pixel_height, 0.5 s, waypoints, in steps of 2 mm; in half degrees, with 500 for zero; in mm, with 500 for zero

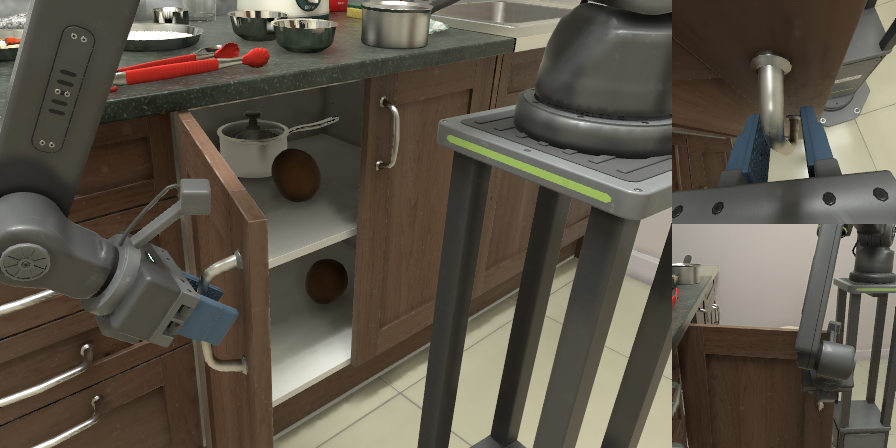R -114 337 474, 66 63 41, 52 1 -85, 30. Camera 1052, 1 45 89, 100 -3 0

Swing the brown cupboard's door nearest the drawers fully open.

R134275388489489515539
